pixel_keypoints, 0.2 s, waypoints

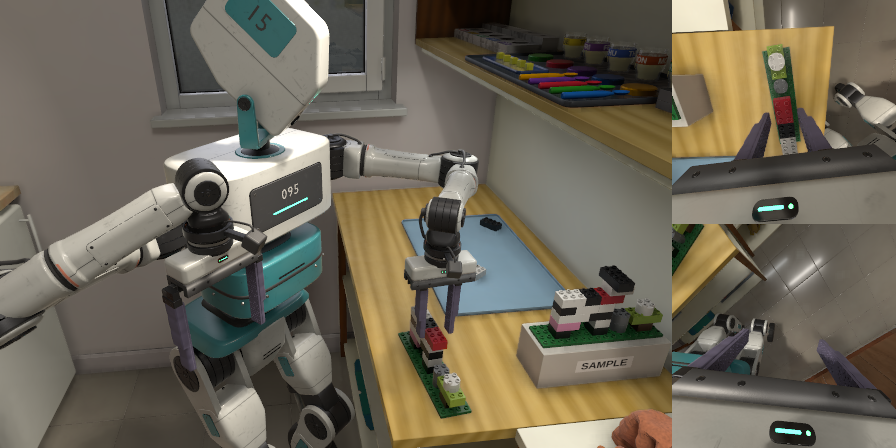R -175 178 793, 2 89 45, -64 36 -68, 128. L 203 213 1032, 2 89 46, -98 11 -18, 50. Base. Camera 775, -2 -89 -45

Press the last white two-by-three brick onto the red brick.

R379570500 L605553503585630505618624501 B500500500
